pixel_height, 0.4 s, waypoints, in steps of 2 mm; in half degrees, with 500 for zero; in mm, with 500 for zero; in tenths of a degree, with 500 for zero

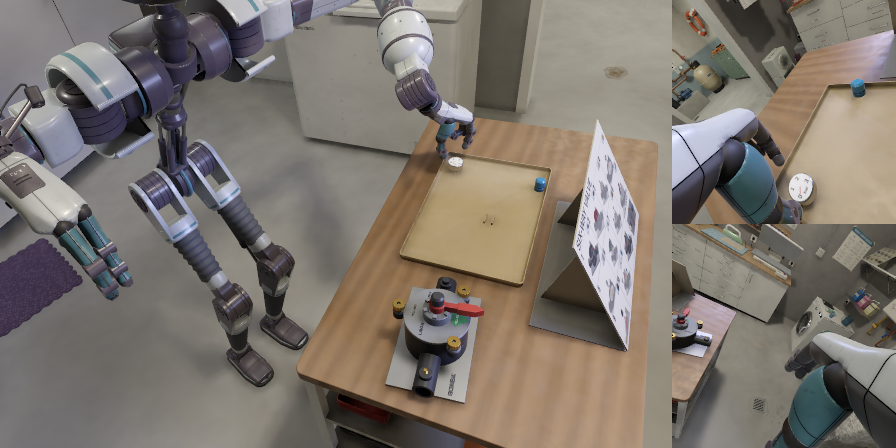R -409 501 491, 0 100 0, 77 0 -64, 119, tips 21 -14 152, 30 130 154, 6 130 155. L 230 919 1214, -1 100 0, -88 0 -48, 34, tips 22 -20 153, 21 -96 155, 9 -54 93. Base. Camera 1795, -8 69 72, 99 12 0

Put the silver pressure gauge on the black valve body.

R089257647 L455159419499507500499t500500500m500500499 B500500500
